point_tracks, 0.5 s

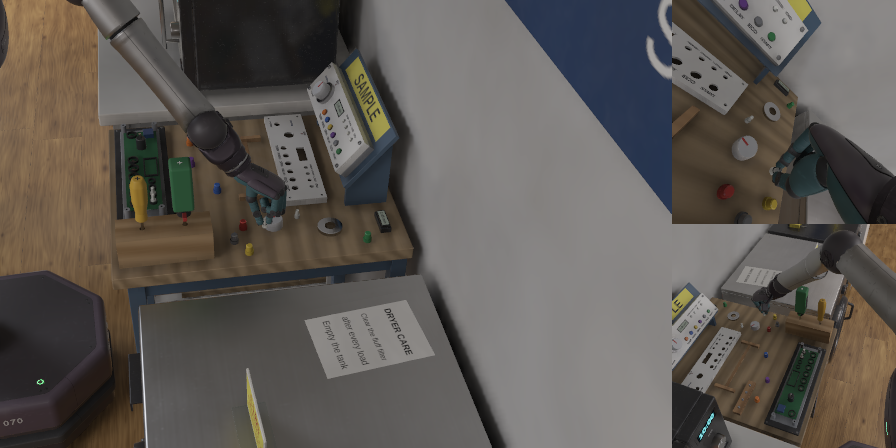R -142 -11 1766, -4 86 51, 100 0 7, 0, tips 15 33 125, 17 51 126, 6 44 71, -10 41 63, -22 40 57. Base. Camera 1209, 5 -76 -65
0: (265.8, 165.6, 1.706)
1: (261.1, 217.7, 1.766)
2: (270.8, 217.7, 1.767)
3: (0.015, 0.033, 0.125)
4: (0.017, 0.051, 0.126)
5: (0.006, 0.044, 0.071)
6: (-0.010, 0.041, 0.063)
7: (-0.022, 0.040, 0.057)
base: (0.000, 0.000, 0.000)

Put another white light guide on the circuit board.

0: (206.9, 135.2, 1.732)
1: (204.5, 187.7, 1.791)
2: (214.2, 187.4, 1.794)
3: (0.016, 0.039, 0.123)
4: (0.017, 0.050, 0.124)
6: (-0.010, 0.041, 0.064)
7: (-0.021, 0.040, 0.057)
